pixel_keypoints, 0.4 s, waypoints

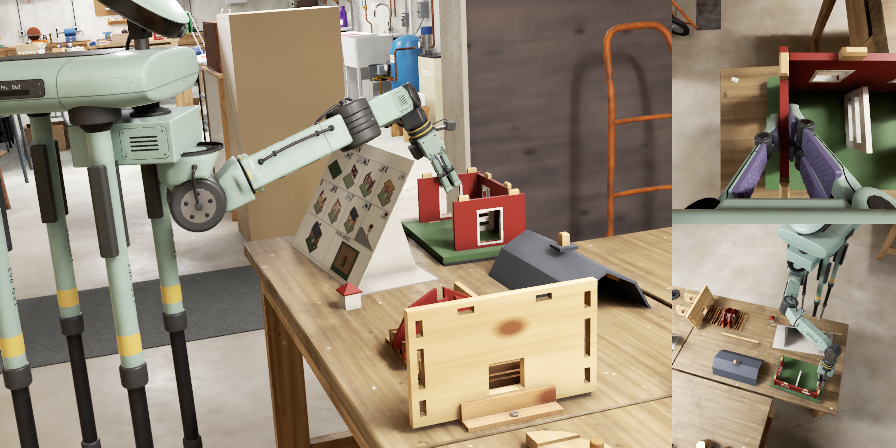R 289 -107 2203, 50 80 32, 21 24 -95, 8. Base. Camera 614, -7 -96 -26

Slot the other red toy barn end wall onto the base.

R590380501609436505616441496
